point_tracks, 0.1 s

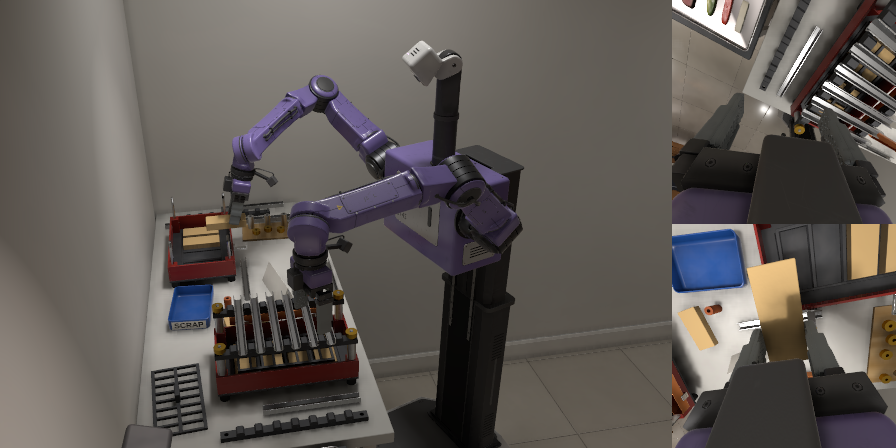R -295 -23 1980, -24 89 40, -19 -44 88, 50. L -49 185 1408, 1 89 46, -49 -40 78, 94. Base. Camera 1975, -1 -89 -46
0: (240.5, 177.0, 1.933)
1: (233.6, 220.3, 1.950)
2: (232.2, 209.8, 2.011)
10: (309.7, 263.0, 1.352)
11: (298.9, 299.8, 1.452)
12: (324.5, 327.7, 1.363)
base: (0.000, 0.000, 0.000)

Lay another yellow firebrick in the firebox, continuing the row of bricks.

0: (223.0, 169.2, 1.973)
1: (216.1, 210.8, 1.996)
2: (215.4, 202.2, 2.048)
10: (309.8, 263.1, 1.352)
11: (299.0, 299.9, 1.452)
12: (324.7, 327.8, 1.363)
